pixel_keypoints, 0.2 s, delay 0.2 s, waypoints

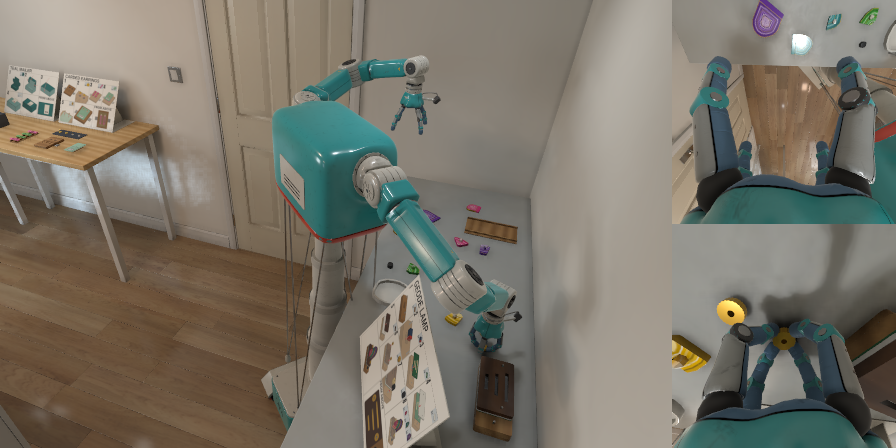R 446 370 1311, -2 81 58, -52 49 -70, 19, tips 0 -17 123, 17 0 123, 0 16 124, -16 0 124. L 278 -376 1635, -2 82 57, 45 52 -73, 126, tips 0 73 123, 73 0 123, 0 -73 123, -73 0 123. Base. Camera 1058, 2 -82 -57

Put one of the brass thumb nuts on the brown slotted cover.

R659624473649662471649671478t500506497i492500496m500489495r511500495 L576304500583361500561341500
